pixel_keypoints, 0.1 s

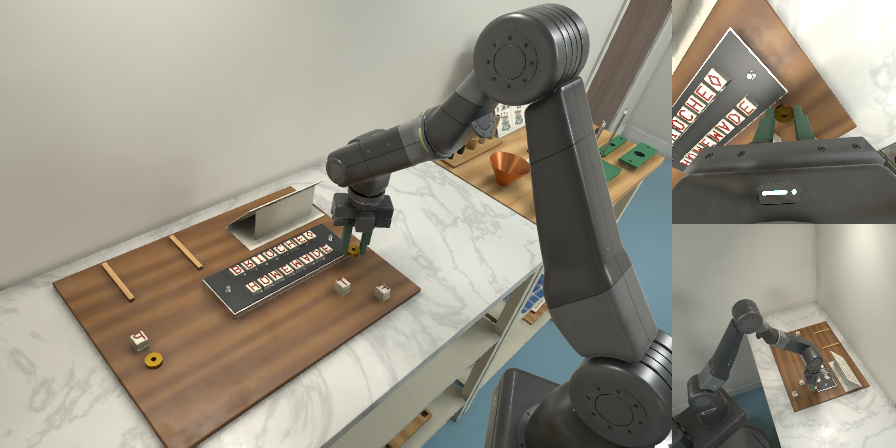R 36 48 1078, -14 77 62, 98 4 18, 26. Base. Camera 1588, 14 -76 -63

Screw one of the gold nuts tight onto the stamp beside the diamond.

R511441518497513517506511517 B500500500
